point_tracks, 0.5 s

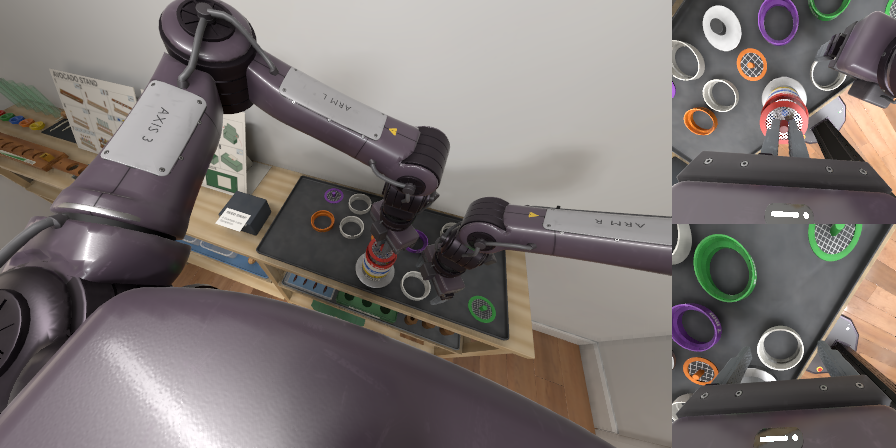R 250 158 612, 0 54 84, 16 83 -53, 95. L 121 54 561, 0 54 84, 42 77 -49, 12. Base. Camera 672, 0 -54 -84
0: (444.6, 264.0, 0.511)
1: (419.0, 261.4, 0.642)
2: (435.1, 302.3, 0.581)
10: (394.2, 217.8, 0.460)
11: (386.8, 249.6, 0.554)
12: (380.2, 239.3, 0.569)
base: (0.000, 0.000, 0.000)

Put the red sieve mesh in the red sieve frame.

0: (444.4, 264.0, 0.511)
1: (418.9, 261.3, 0.642)
2: (435.0, 302.2, 0.581)
10: (393.1, 220.6, 0.468)
11: (385.7, 250.9, 0.562)
12: (379.9, 241.7, 0.576)
